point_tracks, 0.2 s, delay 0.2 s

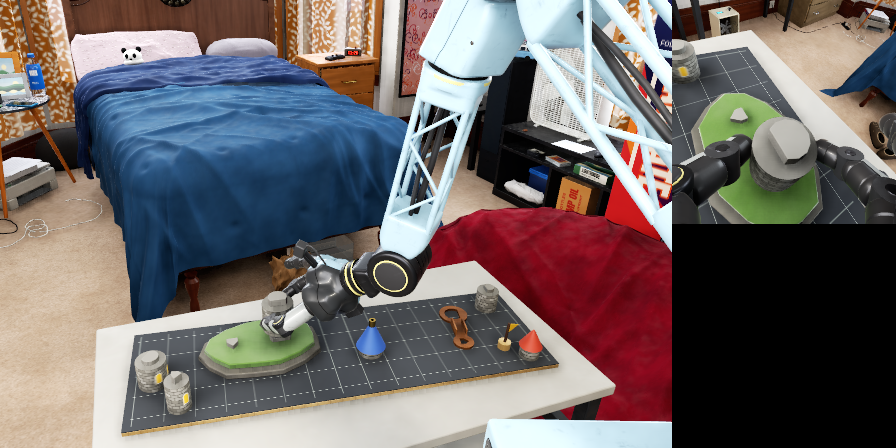R -101 152 1022, -72 34 61, 36 -57 74, 54, tips 0 -41 176, 30 95 176, 0 36 178, -30 95 176. Camera 706, 2 -89 -45
0: (326.4, 288.2, 0.949)
1: (271.2, 319.5, 0.995)
2: (288.5, 292.4, 1.049)
3: (0.000, -0.041, 0.176)
4: (0.030, 0.095, 0.176)
5: (0.000, 0.036, 0.178)
6: (-0.030, 0.095, 0.176)

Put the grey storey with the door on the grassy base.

0: (331.1, 288.9, 0.955)
1: (276.9, 318.1, 1.003)
2: (289.5, 296.1, 1.047)
3: (0.000, -0.031, 0.174)
5: (0.000, 0.023, 0.175)
